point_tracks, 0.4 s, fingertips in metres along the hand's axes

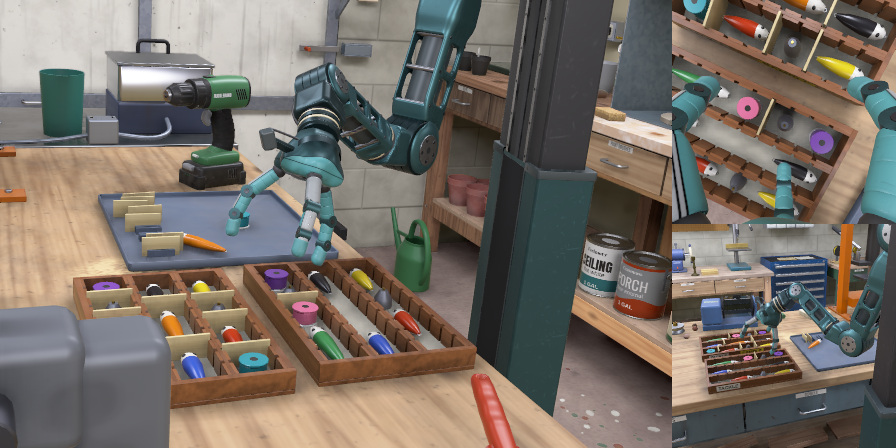R -71 26 1193, -31 95 -7, -32 -4 95, 133, tips 0 -75 153, 65 37 153, -65 37 153. Base. Camera 490, 8 -95 -30
0: (310.9, 159.0, 1.201)
1: (299.0, 245.4, 1.120)
2: (269.1, 238.4, 1.265)
3 thumb: (0.000, -0.075, 0.153)
4 index: (0.065, 0.037, 0.153)
5 middle: (-0.065, 0.037, 0.153)
base: (0.000, 0.000, 0.000)

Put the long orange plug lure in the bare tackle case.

0: (260.7, 141.1, 1.278)
1: (227.8, 216.1, 1.196)
2: (244.1, 222.4, 1.349)
4 index: (0.065, 0.037, 0.152)
